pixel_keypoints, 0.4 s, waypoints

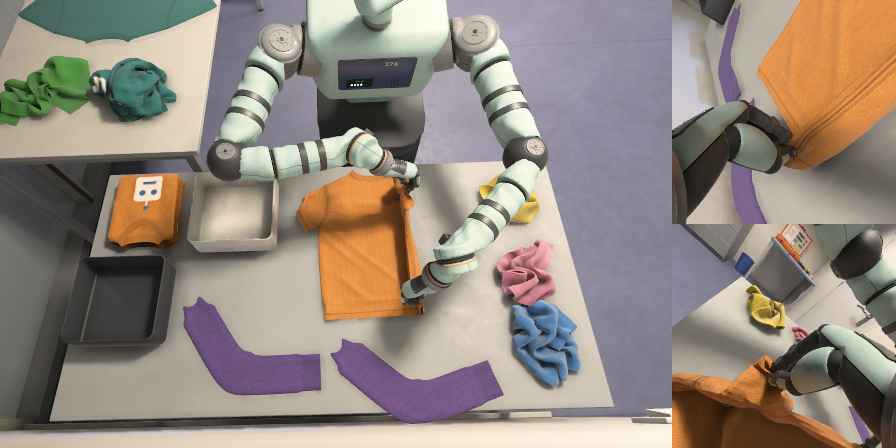R 186 -103 1060, 23 41 88, 95 8 -29, 0, tips 14 34 105, 18 44 106, 3 40 105. L 197 179 980, 30 53 79, 94 -30 -15, 0, tips 13 -39 102, 19 -46 105, 5 -45 104. Base. Camera 1797, -3 -42 -91

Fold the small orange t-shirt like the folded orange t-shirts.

R544409518549446515557444515t505537476i497473484m502489493 L559578513576609506568614507t504473483i497523487m499510495 B500500500
